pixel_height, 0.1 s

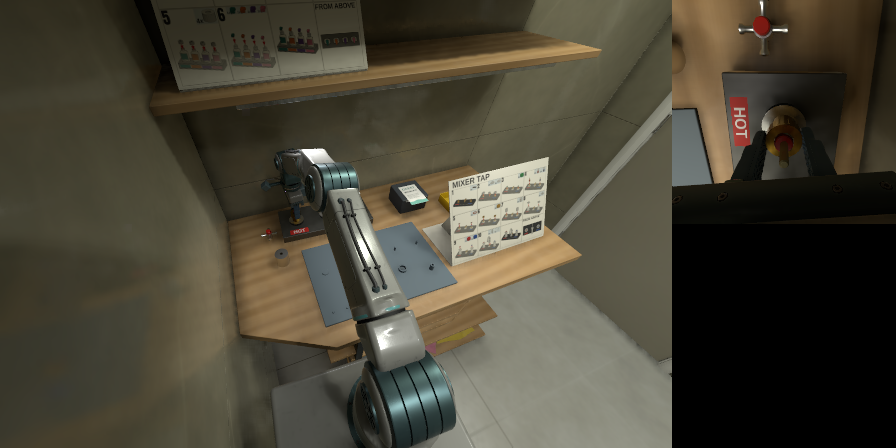R -154 691 733, 0 100 0, -38 0 93, 37. Base. Head -17 46. Camera 772, 0 72 70, 100 0 0

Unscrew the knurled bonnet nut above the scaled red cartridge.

R295211081500443500463 B500500500
